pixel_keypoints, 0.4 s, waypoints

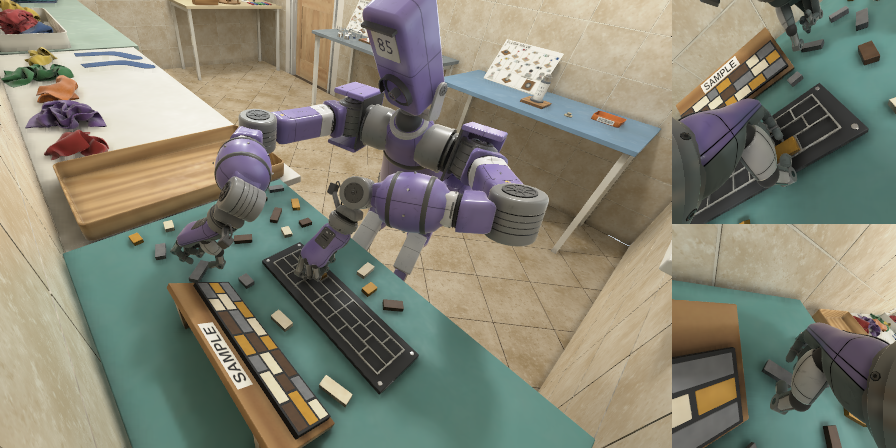R -301 94 736, -10 76 64, -98 -17 5, 20, tips 17 22 107, 17 71 108, 6 44 74, -10 40 66. L -44 114 775, -2 72 70, 75 -45 48, 15, tips 17 -26 106, 17 -68 108, 6 -43 73, -10 -41 65. Base. Camera 605, 10 -76 -64

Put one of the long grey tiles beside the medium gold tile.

R356500500376563500356558500t500501500i500501500m500500500r500500500 L480517497487562499474577495t500500500i500500500m500500500r500500501 B500500500
